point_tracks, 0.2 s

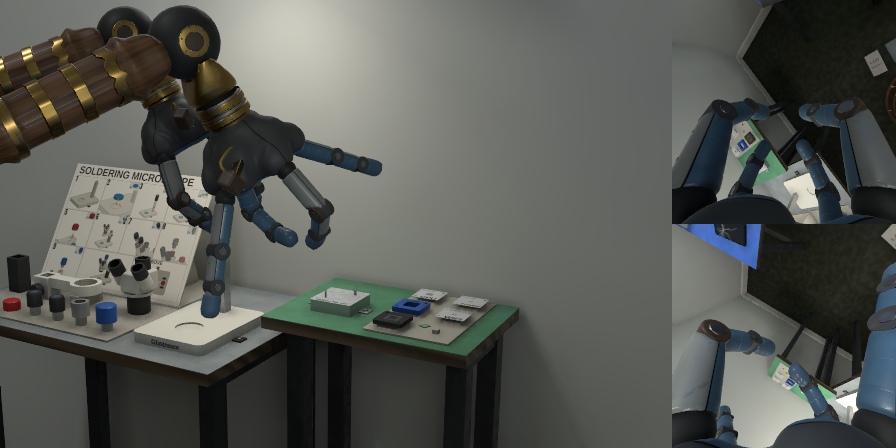R -40 25 1111, 46 81 36, -59 -3 81, 33, tips 0 -29 163, 146 0 158, 0 23 163, -146 0 158. L -154 -19 1298, 49 86 16, -43 40 -81, 65, tips 0 43 179, 41 0 179, 0 -41 179, -41 0 179. Base. Camera 1367, 1 -97 -23
0: (254.3, 162.5, 1.068)
1: (314.5, 244.6, 1.090)
2: (290.4, 242.7, 1.133)
3: (0.000, -0.029, 0.163)
4: (0.146, 0.000, 0.158)
5: (0.000, 0.023, 0.163)
6: (-0.146, 0.000, 0.158)
10: (185.4, 137.4, 1.278)
11: (212.4, 221.7, 1.264)
12: (243.2, 199.1, 1.332)
13: (0.000, 0.043, 0.179)
14: (0.041, 0.000, 0.179)
15: (0.000, -0.041, 0.179)
16: (-0.041, 0.000, 0.179)
base: (0.000, 0.000, 0.000)

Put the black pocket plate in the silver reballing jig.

0: (254.3, 162.5, 1.068)
1: (313.4, 244.5, 1.092)
2: (291.5, 242.9, 1.131)
3: (0.000, -0.025, 0.163)
5: (0.000, 0.022, 0.162)
10: (185.1, 137.4, 1.279)
11: (211.7, 222.0, 1.263)
12: (243.7, 198.7, 1.334)
14: (0.043, 0.000, 0.179)
15: (0.000, -0.043, 0.179)
16: (-0.043, 0.000, 0.179)
